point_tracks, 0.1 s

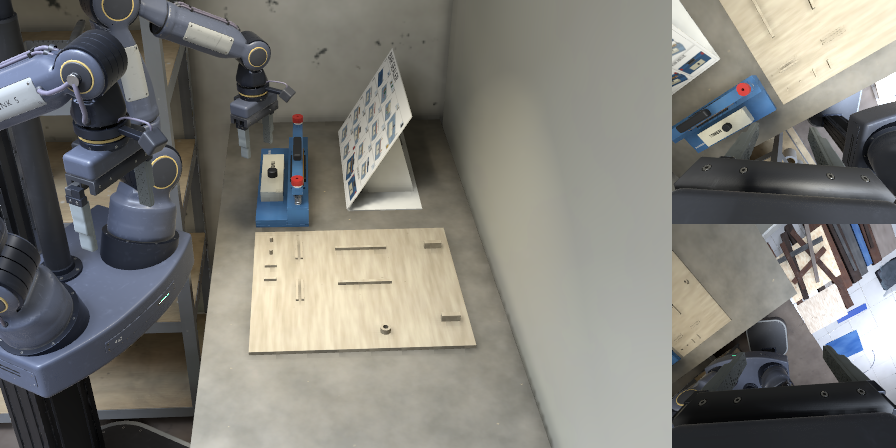R -295 -8 1106, -1 83 56, -45 50 -74, 110. L -177 -177 1821, 1 82 57, -55 48 -69, 70. Base. Camera 1138, 0 -83 -56
0: (103.9, 139.3, 1.038)
1: (147.3, 194.6, 1.154)
2: (85.1, 242.2, 1.057)
10: (252.7, 95.0, 1.753)
11: (243.6, 152.3, 1.790)
12: (268.2, 135.8, 1.852)
base: (0.000, 0.000, 0.000)

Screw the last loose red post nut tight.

0: (104.0, 139.1, 1.038)
1: (147.4, 194.5, 1.154)
2: (85.4, 242.1, 1.058)
10: (250.6, 94.0, 1.748)
11: (241.5, 151.7, 1.784)
12: (265.0, 135.1, 1.848)
